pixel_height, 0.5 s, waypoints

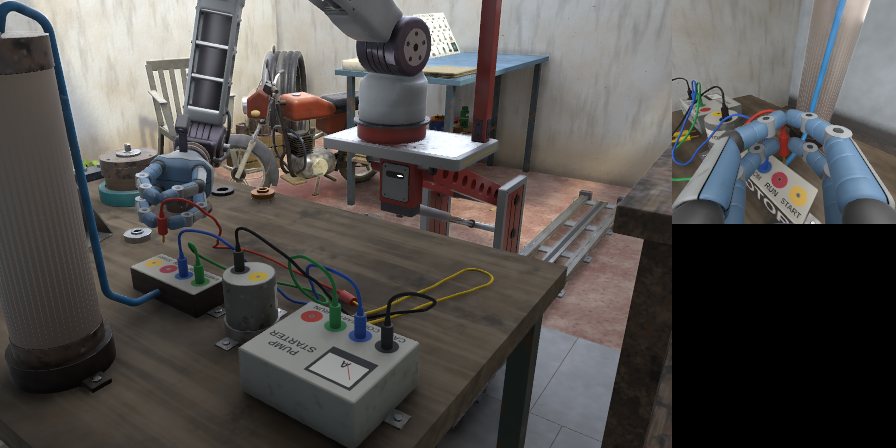R -236 269 726, 0 11 -99, -99 -13 -2, 0, tips 18 -4 146, 18 9 147, -18 12 147, -18 -13 146. Camera 395, 0 38 93, 100 1 0

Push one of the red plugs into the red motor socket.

R163225100487521487500t500504499i500496498m500495498r500504499
